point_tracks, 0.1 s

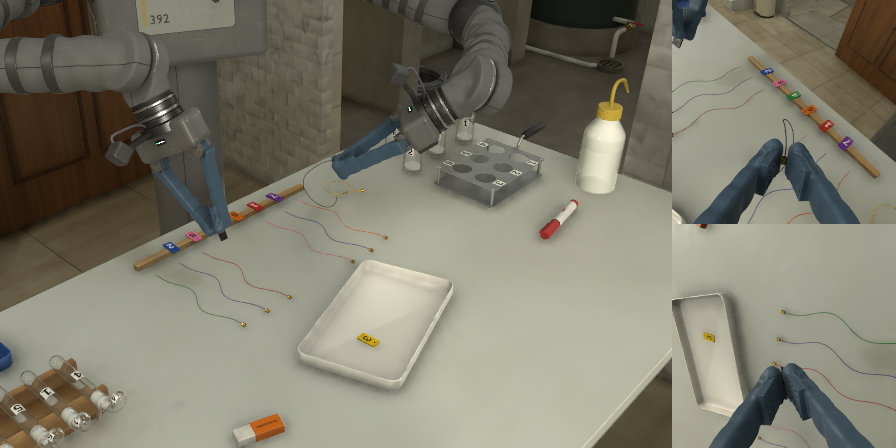R -170 0 1182, 41 86 29, -83 22 51, 0. L 10 -93 1333, -84 48 26, -3 -52 85, 4. Camera 753, 2 -85 -52
0: (175.9, 147.5, 1.147)
1: (220.8, 221.0, 1.177)
2: (209.9, 224.3, 1.187)
10: (406.0, 126.8, 1.301)
11: (341.2, 161.4, 1.343)
12: (341.8, 168.4, 1.323)

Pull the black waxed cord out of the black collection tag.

0: (213.5, 172.2, 1.136)
1: (260.6, 246.1, 1.153)
2: (250.6, 249.6, 1.165)
10: (416.3, 123.8, 1.342)
11: (359.5, 165.3, 1.390)
12: (360.1, 170.9, 1.373)
